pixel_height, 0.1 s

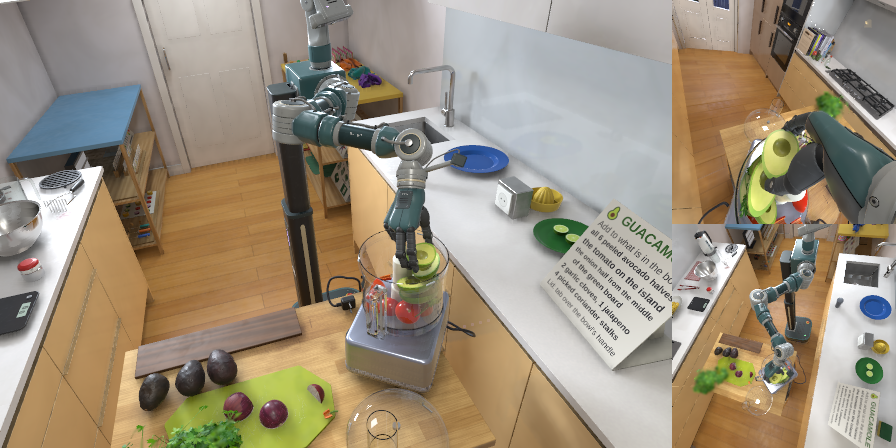R 136 577 717, 23 96 -15, -54 0 -84, 71, tips 15 3 125, 24 92 126, 6 87 125, -10 43 56, -22 42 51. Base. Camera 886, -4 56 83, 100 7 0

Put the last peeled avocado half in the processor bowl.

R419258297499501500486t501514501i499490501m500497500r500499500l500500500 B500500500
